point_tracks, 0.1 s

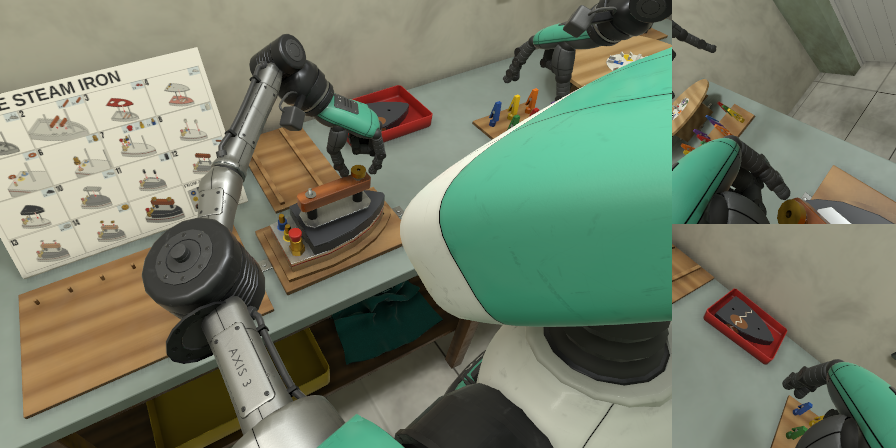R 330 -217 738, 2 66 75, -45 -66 59, 96, tips 15 -12 123, 24 106 124, 6 106 125, -10 40 66, -21 39 59. L 38 -93 755, 7 66 75, -100 8 3, 18, tips 16 -23 124, 15 -70 126, 6 -43 66, -10 -42 59, -22 -39 53. Base. Camera 655, -2 -67 -75
0: (562.6, 17.5, 0.647)
1: (562.8, 109.1, 0.703)
2: (511.9, 74.4, 0.772)
3: (0.015, -0.012, 0.123)
4: (0.024, 0.106, 0.124)
5: (0.006, 0.106, 0.125)
6: (-0.010, 0.040, 0.066)
7: (-0.021, 0.039, 0.059)
10: (354.8, 106.3, 0.665)
11: (346.3, 168.5, 0.755)
12: (369.1, 166.6, 0.754)
13: (0.016, -0.023, 0.124)
14: (0.015, -0.070, 0.126)
15: (0.006, -0.043, 0.066)
16: (-0.010, -0.042, 0.059)
17: (-0.022, -0.039, 0.053)
base: (0.000, 0.000, 0.000)

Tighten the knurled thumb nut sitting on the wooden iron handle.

0: (562.5, 17.5, 0.647)
1: (562.8, 109.1, 0.703)
2: (511.8, 74.3, 0.772)
3: (0.015, -0.013, 0.123)
5: (0.006, 0.107, 0.125)
10: (354.7, 106.4, 0.665)
11: (345.8, 168.8, 0.755)
12: (369.2, 166.2, 0.755)
14: (0.015, -0.071, 0.126)
15: (0.006, -0.043, 0.073)
16: (-0.010, -0.041, 0.063)
17: (-0.021, -0.040, 0.057)
